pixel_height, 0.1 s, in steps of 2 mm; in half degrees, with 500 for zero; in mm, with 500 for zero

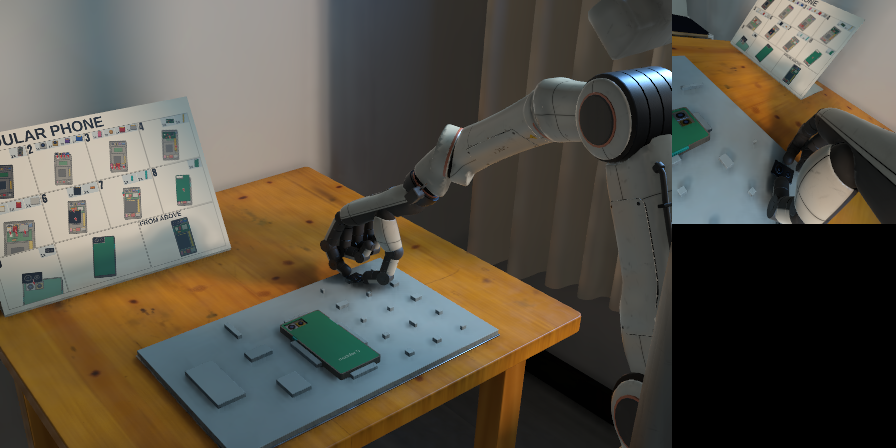R 37 750 1259, -14 98 -17, -85 -3 53, 10, tips 24 44 154, 25 89 156, 9 61 105, -14 57 94, -30 56 85. Camera 1511, 0 45 89, 100 0 0

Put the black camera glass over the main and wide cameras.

R356279381500500500494t500504500i500495500m500500500r500500500l501500499
